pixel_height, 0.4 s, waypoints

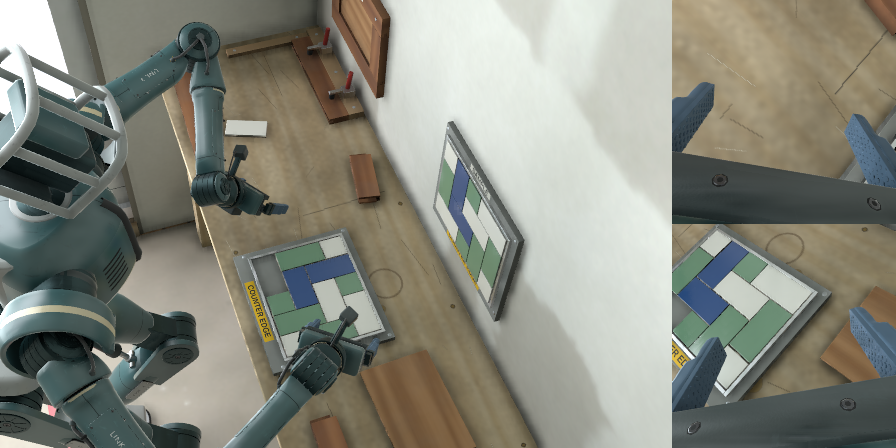R 46 1411 832, 26 65 71, 94 0 -34, 104. L -131 1487 1223, 41 73 54, 80 -1 -60, 110. Base. Camera 1562, 2 79 61, 100 -2 0

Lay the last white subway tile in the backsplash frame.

R344334152 L250144075499464501500 B500500500
